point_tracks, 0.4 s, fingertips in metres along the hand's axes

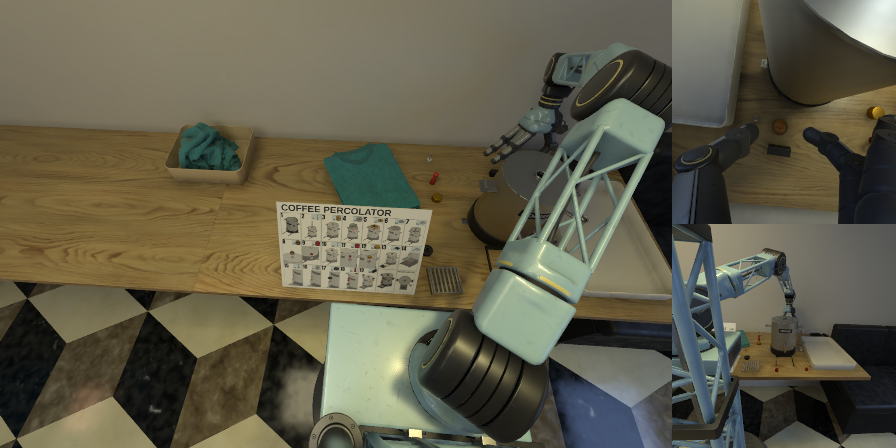R 645 -223 1013, -3 78 62, -100 0 -5, 59, tips 0 -46 176, 30 121 160, 0 36 178, -30 119 162. Base. Camera 925, 0 -51 -86
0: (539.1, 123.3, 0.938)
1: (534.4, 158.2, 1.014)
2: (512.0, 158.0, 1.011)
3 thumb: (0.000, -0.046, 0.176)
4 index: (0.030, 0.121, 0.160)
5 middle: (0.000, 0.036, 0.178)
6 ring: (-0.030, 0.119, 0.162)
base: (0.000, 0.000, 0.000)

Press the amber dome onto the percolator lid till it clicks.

0: (525.4, 136.5, 1.003)
1: (523.7, 168.6, 1.075)
2: (503.3, 169.7, 1.069)
3 thumb: (0.000, -0.042, 0.175)
4 index: (0.030, 0.124, 0.158)
5 middle: (0.000, 0.040, 0.178)
6 ring: (-0.030, 0.125, 0.157)
